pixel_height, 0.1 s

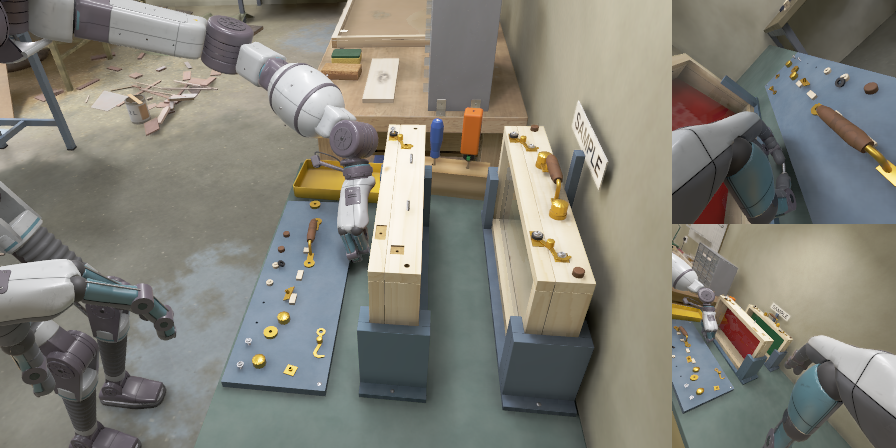R -281 437 360, 27 96 11, 90 -29 33, 119, tips 21 -14 152, 30 130 154, 6 130 155. L 8 786 896, 19 98 -3, 14 0 99, 7, tips 24 -37 133, 27 -76 136, 9 -54 82. Base. Camera 783, -4 62 79, 100 6 0

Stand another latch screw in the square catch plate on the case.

R100348346t500500500 L359246015501501501493t500498499i501504498m500499499 B500500500
